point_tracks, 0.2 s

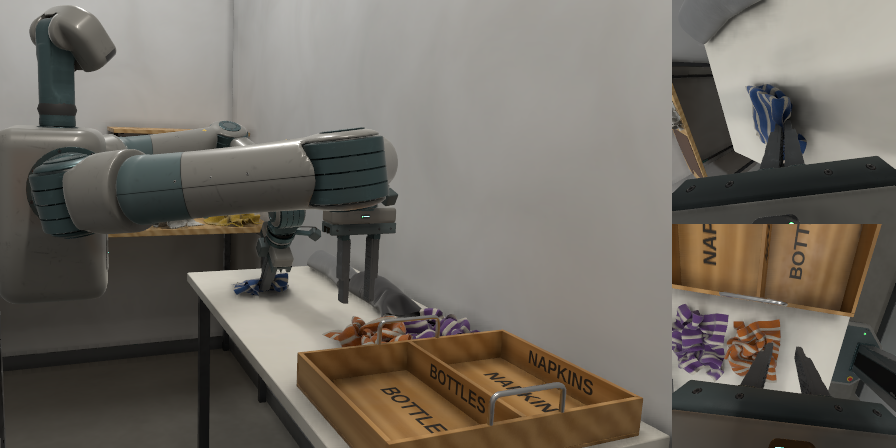R 37 132 1198, -4 99 16, -92 3 -40, 41. L -182 152 1648, -27 70 66, 30 72 -63, 3. Base. Camera 445, 4 -99 -16
0: (357.9, 230.5, 1.179)
1: (369.7, 292.8, 1.210)
2: (340.2, 295.2, 1.186)
10: (273.6, 251.2, 1.568)
11: (264.9, 286.0, 1.640)
12: (262.8, 278.9, 1.655)
base: (0.000, 0.000, 0.000)

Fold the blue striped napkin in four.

0: (357.9, 230.6, 1.179)
1: (369.7, 292.8, 1.210)
2: (340.2, 295.2, 1.186)
10: (275.7, 257.2, 1.552)
11: (266.2, 290.6, 1.628)
12: (264.0, 282.3, 1.644)
